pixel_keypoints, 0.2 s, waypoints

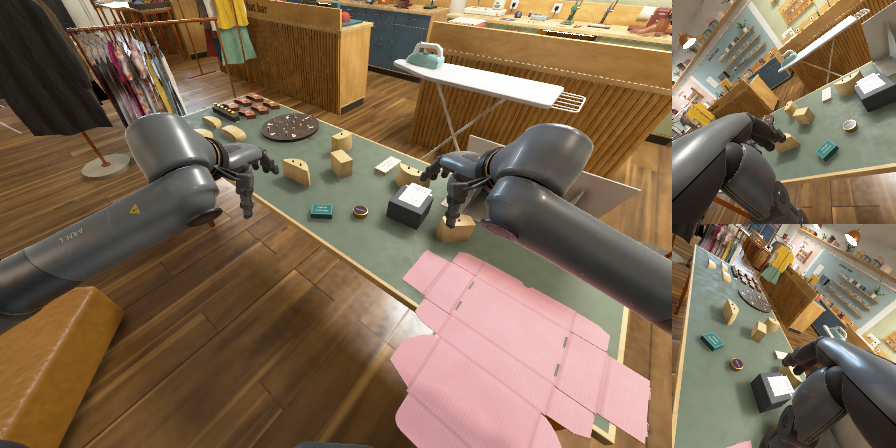R 208 -54 531, -2 54 84, -15 -83 53, 96, tips 17 -13 122, 29 106 123, 6 107 125, -18 107 121. L -157 -72 543, 5 53 85, -24 83 -51, 96, tips 17 13 122, 29 -106 123, 6 -107 125, -18 -107 121. Base. Head 3 46. Camera 665, 0 -70 -72

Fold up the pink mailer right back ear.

R628390499t500500500i500500500m500500500r500500500 L402377499 B500500426
